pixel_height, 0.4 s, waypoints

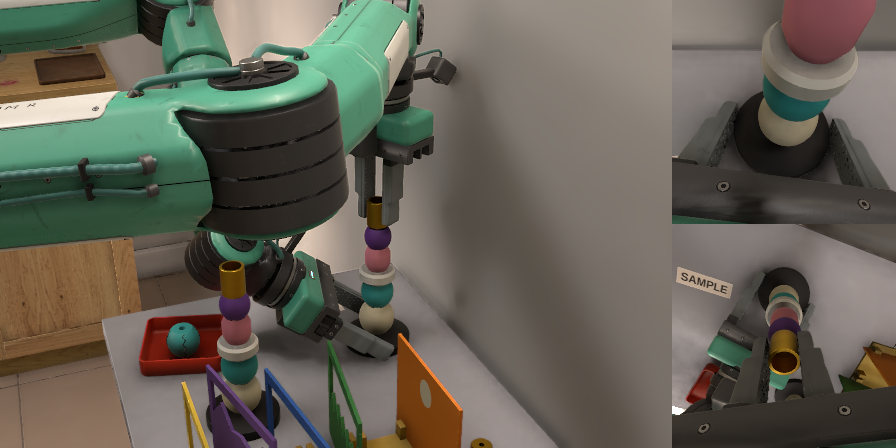R 41 418 892, -1 100 -1, 76 0 -65, 23. L 38 576 891, 82 57 10, 12 0 -99, 76. Camera 590, -1 44 90, 100 2 0

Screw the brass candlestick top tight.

R377208173499609499477 L374328015500500500490
